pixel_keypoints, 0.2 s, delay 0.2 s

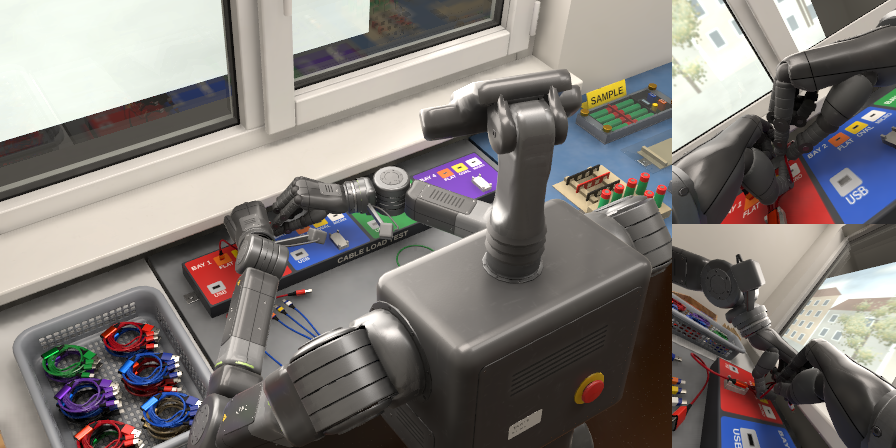R -109 7 1593, -77 55 32, -61 -49 -62, 0, tips 15 38 126, 16 53 126, 6 44 66, -10 41 59, -22 41 54. L -143 19 1637, -2 30 95, 31 91 -28, 5, tips 15 -32 106, 18 -62 108, 6 -44 74, -10 -40 66, -21 -39 60. Base. Camera 1160, 0 -75 -67

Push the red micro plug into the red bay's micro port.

R490448500444508500435498498t501510497i501491498m500500500r500499500l500500500 L421486503428526502423504503t504501501i500500500m500500500r500500499l500500500 B500500500
